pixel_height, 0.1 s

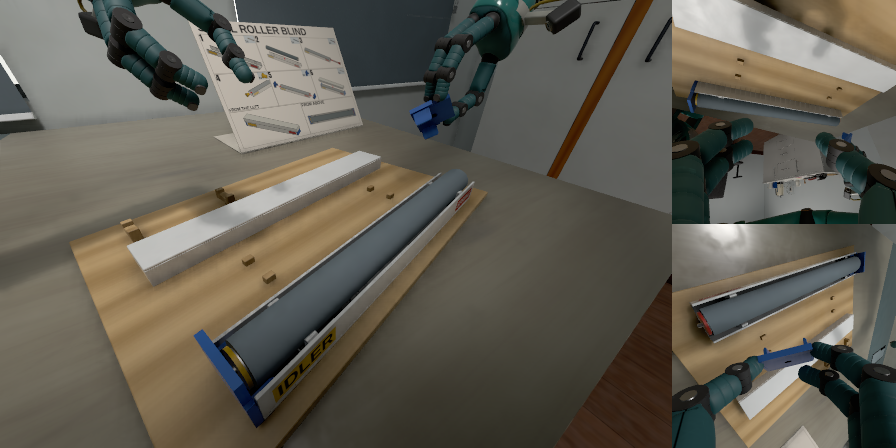R 150 59 379, -54 78 -32, -63 -63 -45, 37, tips 0 -28 145, 12 32 147, -12 21 145. L -120 21 291, 64 75 -16, 35 -10 93, 58, tips 0 39 146, 12 -36 146, -12 -37 147. Base. Head -12 35. Camera 209, 0 57 82, 100 0 0

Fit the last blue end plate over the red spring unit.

R453109138473531483486t500509498i500487497m500500500 L214075188500500500499t500500499i500500500m500500500 B500500500 E499500
